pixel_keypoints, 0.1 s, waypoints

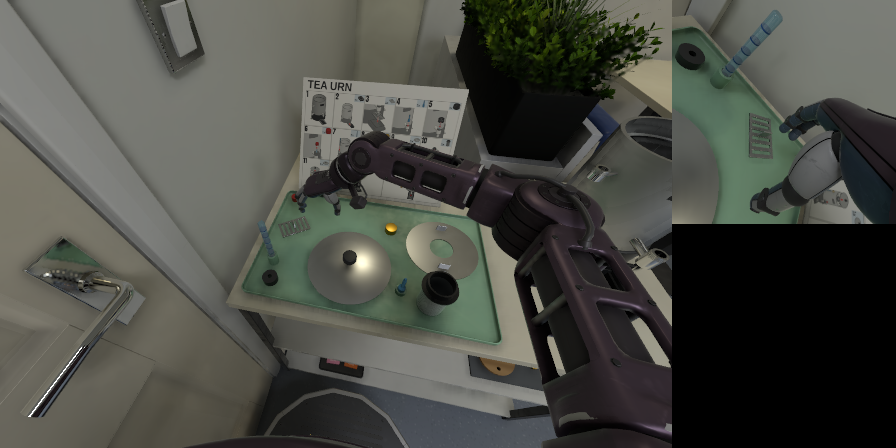R -37 -35 592, 0 53 85, -98 -15 10, 68, tips 13 -1 105, 20 80 105, 5 80 105, -8 34 55, -18 33 50. Base. Head 11 50. Camera 526, 0 -65 -76

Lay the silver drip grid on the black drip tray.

R470422517495475521455471511t500499500m500500500r500500499l500500499 B500500500
